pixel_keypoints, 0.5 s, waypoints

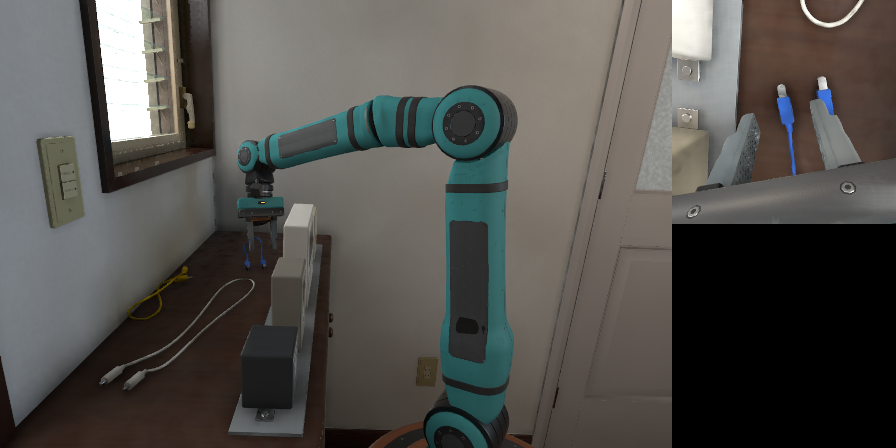R -186 55 1017, 6 100 -3, -95 5 -31, 44. Camera 390, 4 -96 -27

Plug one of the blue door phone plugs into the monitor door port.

R415467500432533496417538506
